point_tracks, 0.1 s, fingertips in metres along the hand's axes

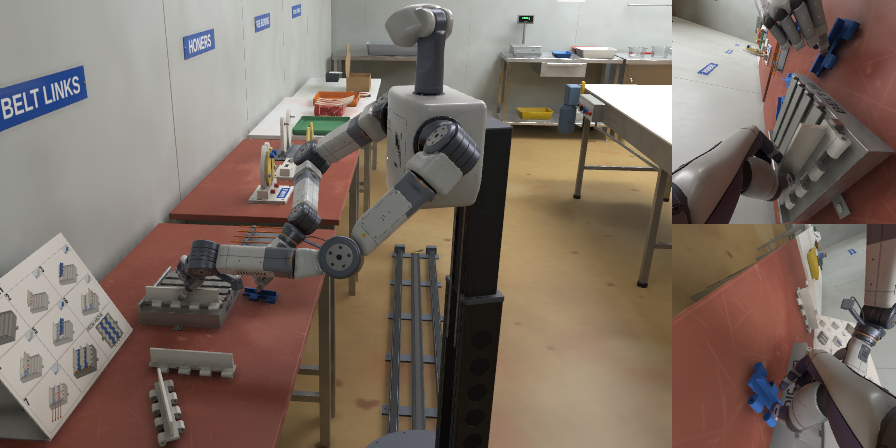R -208 172 1810, -53 72 44, -27 34 -90, 9, tips 15 29 125, 15 64 125, 6 44 75, -10 40 66, -22 39 59. L -394 179 1691, -57 71 41, -9 44 -89, 0, tips 15 -38 124, 16 -55 126, 6 -45 64, -10 -42 58, -22 -41 52. Base. Camera 848, 0 -93 -36
0: (281.5, 254.8, 1.758)
1: (262.0, 283.0, 1.824)
2: (258.0, 287.6, 1.797)
3 thumb: (0.015, 0.029, 0.125)
4 index: (0.015, 0.064, 0.125)
5 middle: (0.006, 0.044, 0.075)
6 ring: (-0.010, 0.040, 0.066)
7 little: (-0.022, 0.039, 0.059)
10: (205.3, 260.5, 1.641)
11: (181.3, 294.5, 1.682)
12: (183.6, 290.3, 1.699)
13 thumb: (0.015, -0.038, 0.124)
14 index: (0.016, -0.055, 0.126)
15 middle: (0.006, -0.045, 0.064)
16 ring: (-0.010, -0.042, 0.058)
17 little: (-0.022, -0.041, 0.052)
base: (0.000, 0.000, 0.000)

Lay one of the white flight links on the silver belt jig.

0: (281.6, 257.8, 1.761)
1: (262.0, 285.8, 1.827)
2: (258.0, 290.5, 1.800)
4 index: (0.015, 0.065, 0.125)
5 middle: (0.006, 0.043, 0.075)
6 ring: (-0.010, 0.040, 0.065)
7 little: (-0.021, 0.039, 0.060)
10: (205.4, 260.5, 1.642)
11: (181.5, 294.5, 1.682)
12: (183.8, 290.4, 1.700)
13 thumb: (0.015, -0.036, 0.124)
14 index: (0.016, -0.057, 0.126)
16 ring: (-0.010, -0.041, 0.058)
17 little: (-0.021, -0.041, 0.053)
